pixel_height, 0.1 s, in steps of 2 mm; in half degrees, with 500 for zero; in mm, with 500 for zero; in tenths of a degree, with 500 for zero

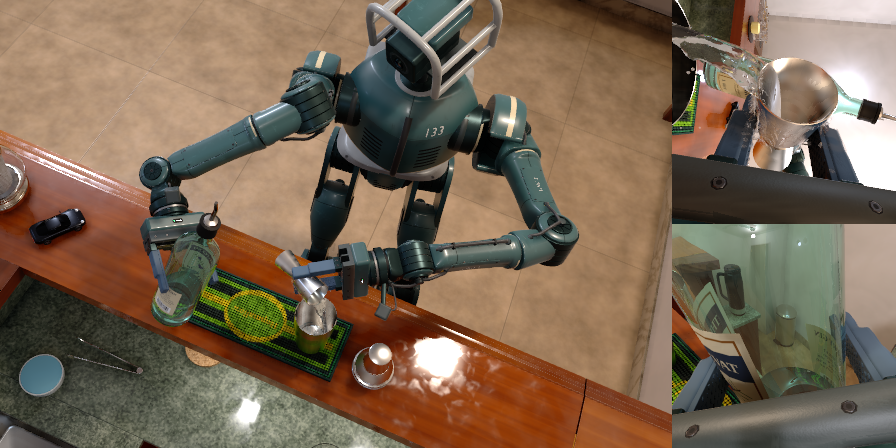R -144 1099 489, 33 16 -93, -87 -33 -37, 81. L 50 1076 489, -98 8 -19, -11 -98 14, 38. Base. Camera 2335, 9 87 49, 99 -11 0

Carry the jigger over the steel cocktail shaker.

R189271616507500484475 L301280633521501517492 B500500500
